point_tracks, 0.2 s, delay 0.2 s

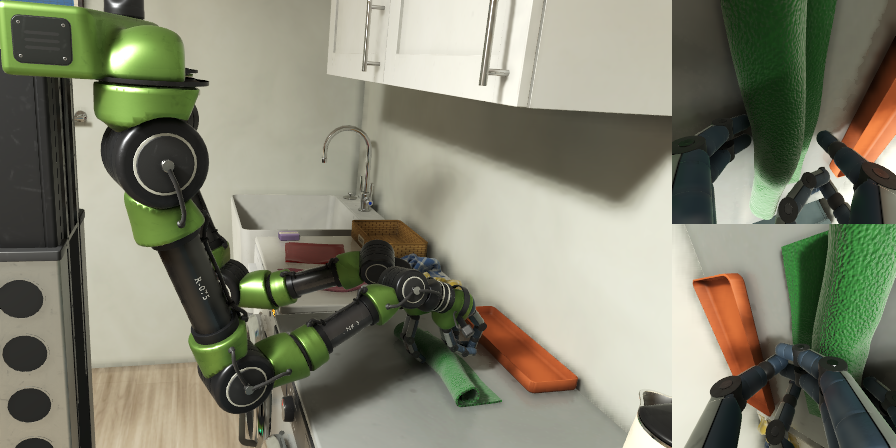R 277 254 1184, 40 77 50, -87 49 -6, 0, tips 0 -4 144, 12 0 145, -12 0 144. L 218 265 1231, 30 93 19, 92 -34 19, 71, tips 0 45 145, 12 -44 146, -12 -43 146. Base. Camera 1466, 7 -96 -27
0: (450.9, 305.4, 1.123)
1: (472.3, 343.0, 1.184)
2: (464.0, 347.8, 1.183)
3: (0.000, -0.004, 0.144)
4: (0.012, 0.000, 0.145)
5: (-0.012, 0.000, 0.144)
10: (420.7, 295.0, 1.208)
11: (454.6, 337.6, 1.240)
12: (417.0, 353.7, 1.222)
13: (0.000, 0.045, 0.145)
14: (0.012, -0.044, 0.146)
15: (-0.012, -0.043, 0.146)
base: (0.000, 0.000, 0.000)

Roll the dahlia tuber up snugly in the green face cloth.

0: (427.0, 302.2, 1.107)
1: (450.2, 340.3, 1.167)
2: (441.6, 345.4, 1.166)
3: (0.000, 0.005, 0.140)
4: (0.012, -0.005, 0.142)
5: (-0.012, -0.004, 0.142)
10: (420.5, 294.9, 1.208)
11: (454.6, 337.3, 1.239)
12: (416.9, 353.5, 1.222)
15: (-0.012, -0.044, 0.146)
